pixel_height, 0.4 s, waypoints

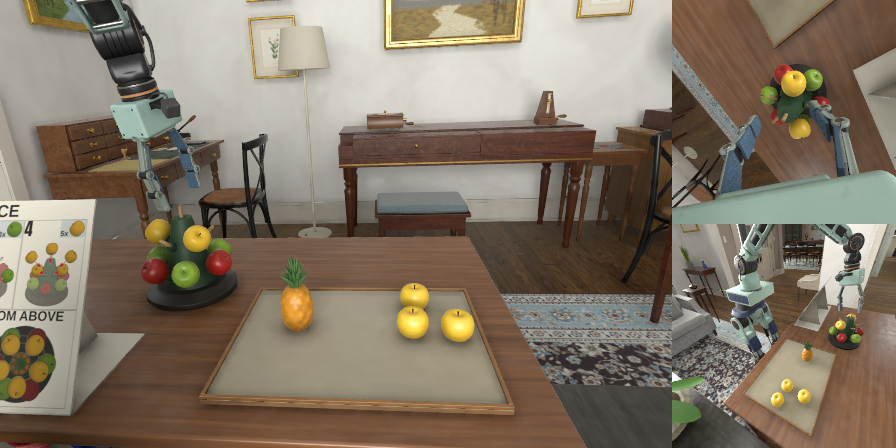R -317 190 789, 11 97 20, -37 23 -90, 84. Base. Camera 417, -2 33 94, 100 5 0

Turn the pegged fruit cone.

R184211179480492512500
